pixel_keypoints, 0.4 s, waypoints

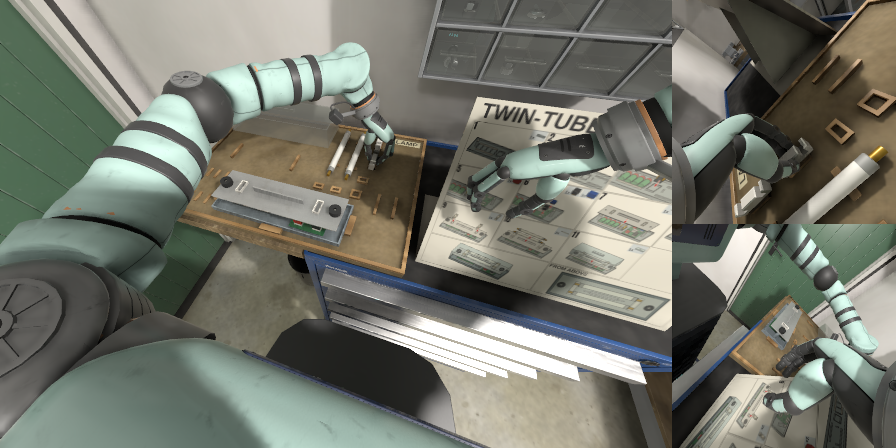R 226 -24 317, 2 55 83, -92 -32 24, 32, tips 12 17 104, 20 62 105, 5 62 105. L 99 -170 578, -9 52 85, -95 -31 9, 9, tips 13 -29 104, 20 -50 105, 5 -51 105. Base. Head 18 52. Camera 1401, -3 -55 -83

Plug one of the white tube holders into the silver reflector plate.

R728360500679483499636464501t500500500i500499500m500499500 L550332487534396490541399491t502485494i499508497m500508496 B500499500 E500500
